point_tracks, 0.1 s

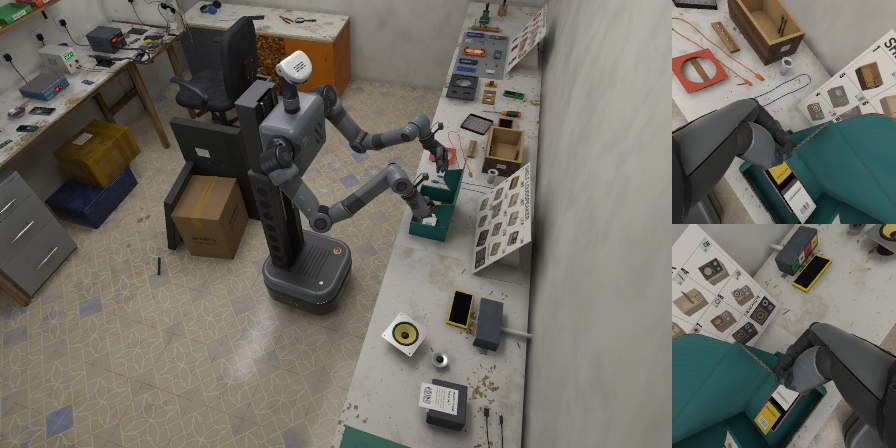R 384 -68 1695, 63 -6 77, 18 98 -7, 0, tips 16 40 123, 24 50 125, 6 49 125, -13 48 121. L 462 -237 1835, 21 98 -8, -62 6 -78, 0, tips 15 -41 123, 24 -51 125, 6 -51 124, -13 -47 121. Base. Camera 2260, -5 -65 -76
0: (417.4, 206.7, 1.602)
1: (431.5, 203.3, 1.696)
2: (432.5, 208.3, 1.694)
3: (0.016, 0.040, 0.123)
4: (0.024, 0.050, 0.125)
5: (0.006, 0.049, 0.125)
6: (-0.013, 0.048, 0.121)
10: (436.7, 140.7, 1.845)
11: (442.1, 167.5, 1.827)
12: (444.1, 167.7, 1.843)
13: (0.015, -0.041, 0.123)
14: (0.024, -0.051, 0.125)
15: (0.006, -0.051, 0.124)
16: (-0.013, -0.047, 0.121)
base: (0.000, 0.000, 0.000)

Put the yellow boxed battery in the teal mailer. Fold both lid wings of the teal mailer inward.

0: (413.9, 208.1, 1.586)
1: (427.6, 205.0, 1.682)
2: (428.9, 210.0, 1.680)
3: (0.017, 0.044, 0.122)
4: (0.024, 0.048, 0.124)
5: (0.006, 0.047, 0.124)
10: (436.1, 138.6, 1.851)
11: (441.4, 165.3, 1.833)
12: (443.4, 165.5, 1.849)
13: (0.017, -0.046, 0.121)
14: (0.023, -0.046, 0.123)
16: (-0.013, -0.048, 0.121)
